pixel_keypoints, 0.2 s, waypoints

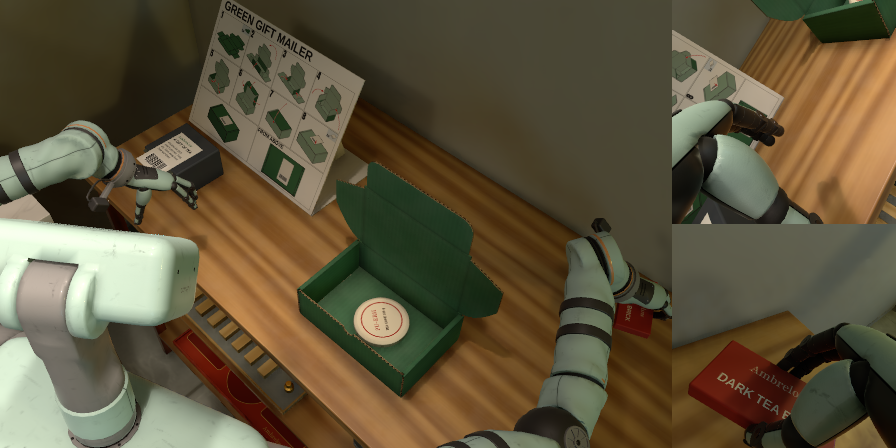R 496 130 1114, 16 34 93, 92 29 -27, 50, tips 13 10 104, 18 72 105, 3 73 105. L -304 -22 1203, 1 65 76, -92 30 -25, 81, tips 13 11 103, 18 -89 104, 4 -90 105. Base. Camera 1865, -1 -65 -76

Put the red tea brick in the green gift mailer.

R796586481757608480791619488t502524495i500481497m500495500 L316408500t500500500i500500500 B500500500
